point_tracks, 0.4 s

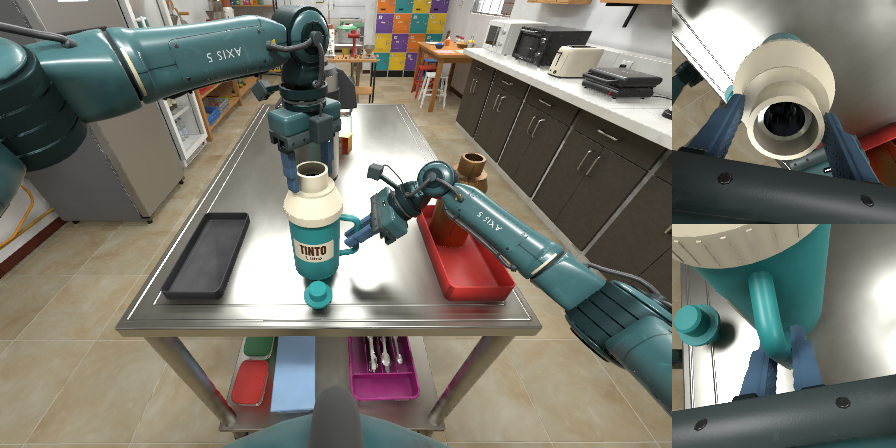R 33 30 583, -72 51 48, 5 -64 76, 14. L -45 -86 489, 1 76 65, 70 -47 53, 69. Base. Head 0 40. Camera 1382, 0 -76 -65
0: (396.5, 206.6, 0.526)
1: (350.2, 242.3, 0.570)
2: (350.3, 231.5, 0.596)
10: (304.1, 105.4, 0.411)
11: (327.5, 166.0, 0.513)
12: (290.0, 184.7, 0.465)
base: (0.000, 0.000, 0.000)
head: (0.000, 0.701)

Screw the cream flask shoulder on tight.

0: (396.6, 206.6, 0.526)
1: (350.4, 241.1, 0.574)
2: (350.5, 232.6, 0.594)
10: (304.3, 105.4, 0.411)
11: (310.7, 162.9, 0.523)
12: (308.1, 188.8, 0.455)
head: (-0.001, 0.699)
